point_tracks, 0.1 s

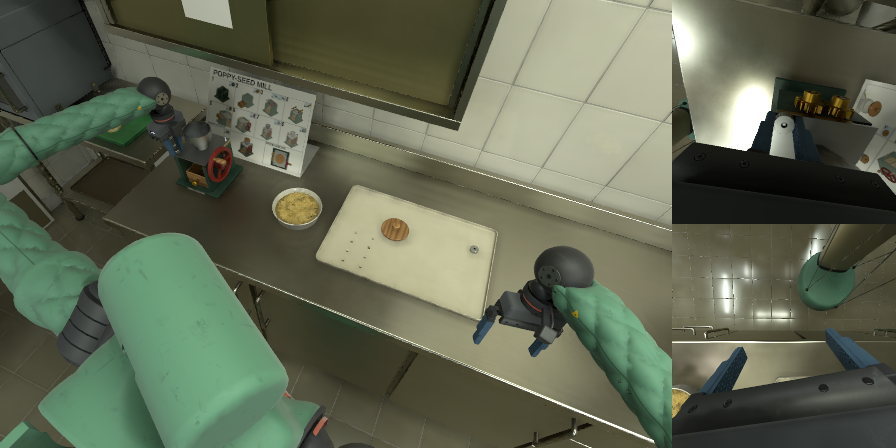R 349 244 759, -20 78 59, -97 -22 -3, 110. L -531 -248 1228, -4 62 79, 43 -70 57, 25. Base. Camera 999, 5 -62 -79
0: (535.5, 304.0, 0.688)
1: (535.7, 349.1, 0.761)
2: (474.7, 335.5, 0.757)
10: (163.3, 117.8, 1.134)
11: (179.5, 144.3, 1.241)
12: (170.2, 152.3, 1.215)
base: (0.000, 0.000, 0.000)

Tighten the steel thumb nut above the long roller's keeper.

0: (535.6, 304.0, 0.688)
1: (535.7, 349.1, 0.761)
2: (474.7, 335.5, 0.757)
10: (163.4, 117.6, 1.134)
11: (177.8, 147.0, 1.232)
12: (172.0, 149.2, 1.224)
